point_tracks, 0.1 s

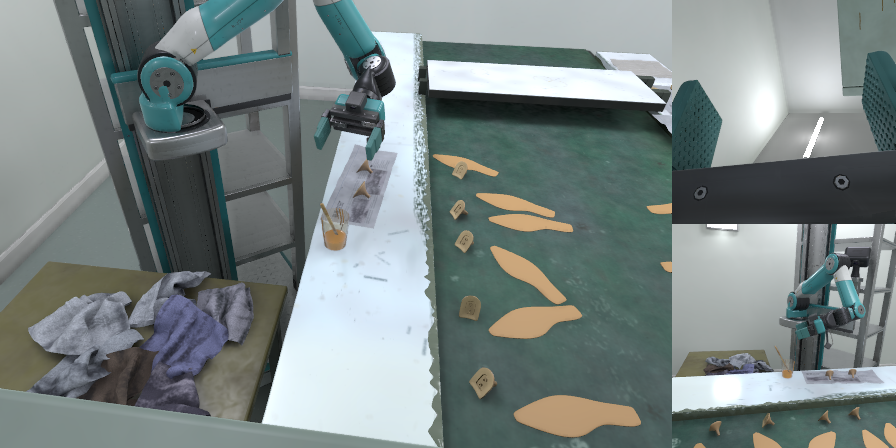R 17 -153 891, -37 82 -43, 92 25 -30, 94. Camera 637, 1 -79 -61
0: (364.9, 98.9, 0.943)
1: (316.7, 137.5, 0.909)
2: (371.8, 149.2, 0.874)

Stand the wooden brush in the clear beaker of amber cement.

done
